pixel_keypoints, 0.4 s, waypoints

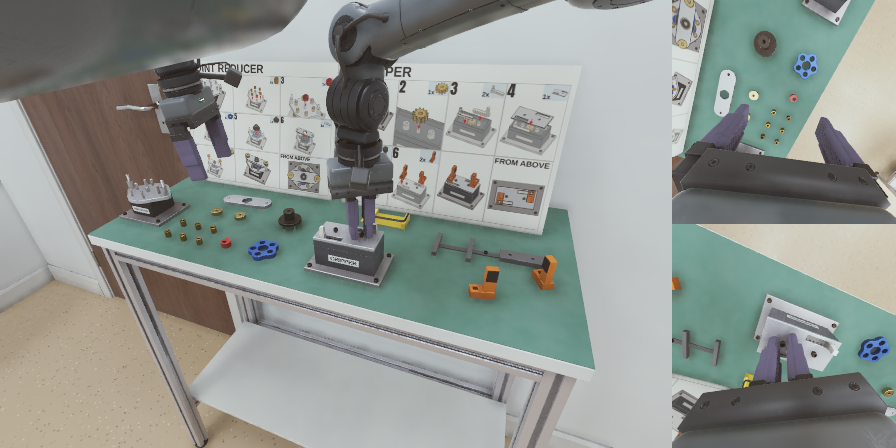R 41 8 622, 5 85 52, -99 12 -10, 14. L -229 -115 681, 18 84 50, -16 53 -83, 94. Base. Camera 415, -5 -85 -52

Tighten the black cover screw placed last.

R522386481531484495515495473 L350306499 B500500500
